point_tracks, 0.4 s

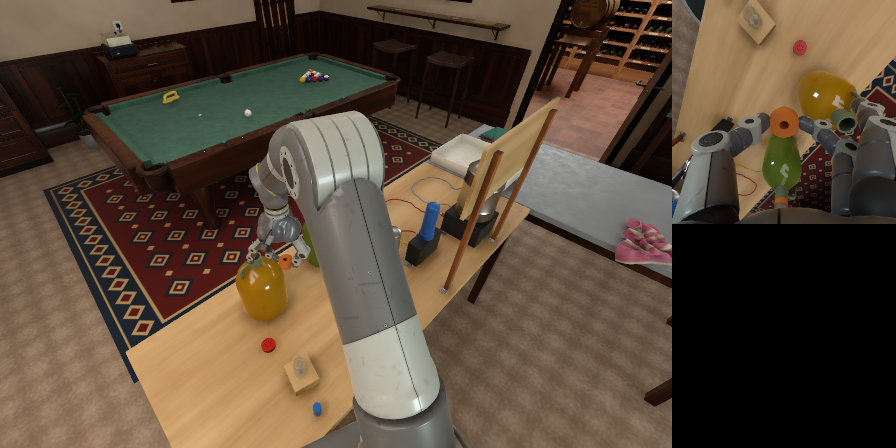R -147 100 916, 0 74 67, -95 -20 22, 35, tips 0 -30 175, 30 96 176, 0 28 177, -30 95 176. Base. Camera 1027, 0 -74 -67
0: (279.1, 227.4, 0.835)
1: (292.9, 259.9, 0.910)
2: (275.5, 255.7, 0.922)
3: (0.000, -0.030, 0.175)
4: (0.030, 0.096, 0.176)
5: (0.000, 0.028, 0.177)
6: (-0.030, 0.095, 0.176)
base: (0.000, 0.000, 0.000)

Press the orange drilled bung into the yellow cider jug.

0: (253.1, 212.5, 0.870)
1: (266.2, 244.5, 0.946)
2: (254.2, 241.6, 0.955)
3: (0.000, -0.010, 0.168)
4: (0.030, 0.095, 0.176)
5: (0.000, -0.003, 0.165)
6: (-0.030, 0.094, 0.176)
